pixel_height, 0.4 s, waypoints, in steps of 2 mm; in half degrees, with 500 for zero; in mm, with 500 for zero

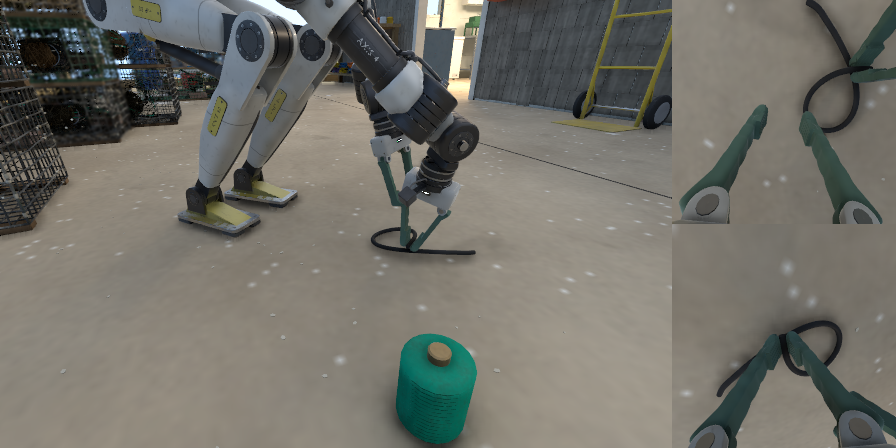R 162 358 629, -14 97 20, -82 -23 52, 8. L 168 304 771, 28 96 -8, -70 15 -70, 46. Camera 402, -1 44 90, 100 1 0

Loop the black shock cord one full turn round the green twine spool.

R411243019508500498492 L411179057503465523512
